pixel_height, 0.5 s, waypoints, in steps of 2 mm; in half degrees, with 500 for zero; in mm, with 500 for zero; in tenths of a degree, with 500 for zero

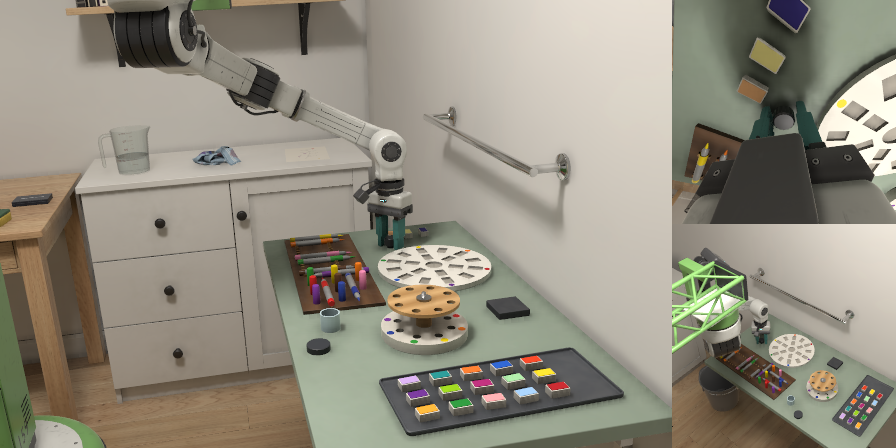R 101 560 1527, 0 100 0, 77 0 -64, 34. Base. Camera 1334, -2 32 95, 100 5 0

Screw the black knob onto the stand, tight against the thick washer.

R390237393500500500466
